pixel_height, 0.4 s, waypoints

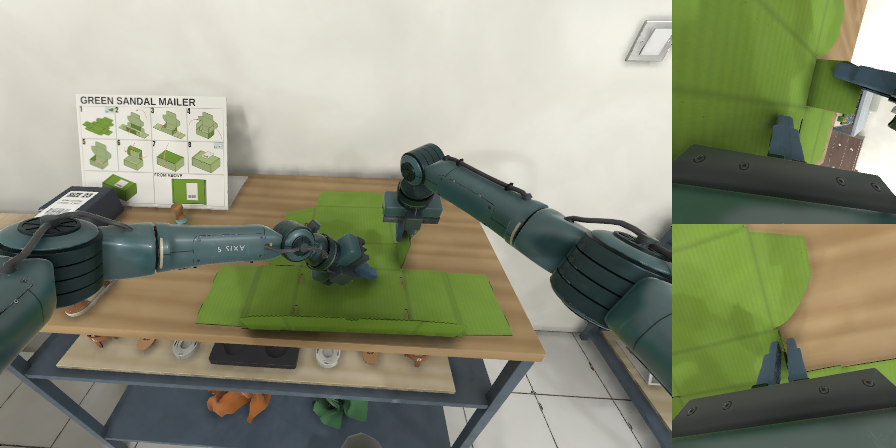R 154 446 536, 1 97 25, 100 0 -6, 10. L 73 481 451, 71 66 26, 69 -72 -5, 0. Base. Head 4 38. Camera 497, 0 61 79, 100 0 0

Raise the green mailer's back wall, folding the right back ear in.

R403234051500500500493 L369276007499500501501 B500500500 E499500
